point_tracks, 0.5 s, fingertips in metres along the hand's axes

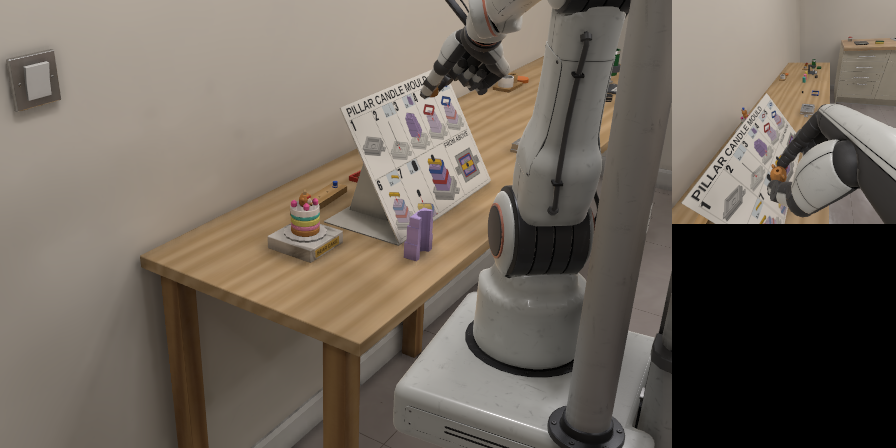R 189 -262 1530, -50 54 67, 60 -35 72, 9, tips 22 44 177, 22 87 178, 10 63 92, -14 60 82, -31 58 74. Base. Camera 744, 0 -90 -43
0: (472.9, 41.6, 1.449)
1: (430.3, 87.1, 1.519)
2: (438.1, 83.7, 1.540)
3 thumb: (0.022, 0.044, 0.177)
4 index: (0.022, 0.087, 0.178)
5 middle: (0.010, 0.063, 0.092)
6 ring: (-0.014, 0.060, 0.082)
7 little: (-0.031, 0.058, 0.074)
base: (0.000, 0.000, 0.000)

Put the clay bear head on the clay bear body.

0: (446.7, 47.3, 1.431)
1: (408.6, 91.2, 1.513)
2: (415.4, 89.1, 1.526)
3 thumb: (0.022, 0.050, 0.175)
4 index: (0.022, 0.081, 0.177)
5 middle: (0.009, 0.063, 0.093)
6 ring: (-0.014, 0.060, 0.081)
7 little: (-0.030, 0.059, 0.075)
